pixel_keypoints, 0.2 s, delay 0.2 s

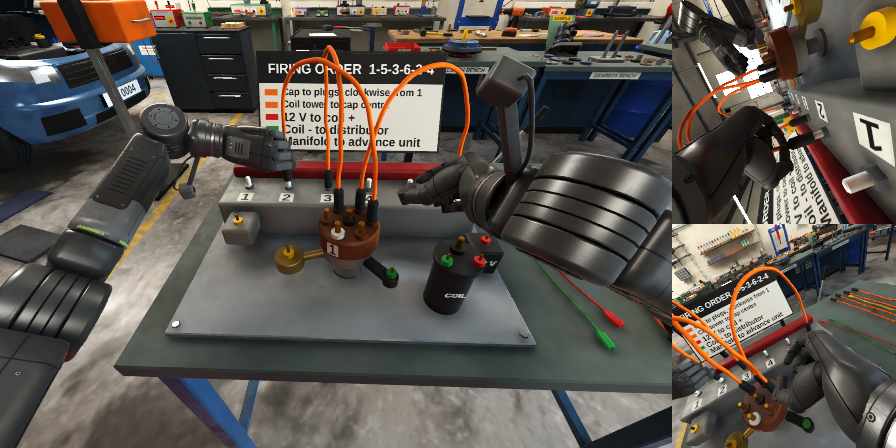R 105 -53 399, -62 7 78, 67 -47 58, 8, tips 17 30 107, 18 64 108, 7 43 74, -10 40 66, -21 39 59. L -95 -137 587, 58 -17 80, -79 -37 49, 0, tips 18 -37 106, 19 -53 108, 7 -45 62, -10 -44 55, -22 -42 50. Base. Head 0 30. Camera 444, 0 -76 -65

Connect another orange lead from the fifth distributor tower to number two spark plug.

R663415498568448502576438495t500500500i500500500m500501500r500500500l500500500 L409416532t502482490i503516489m500500500r499500499l500500500 B500500500 E499501
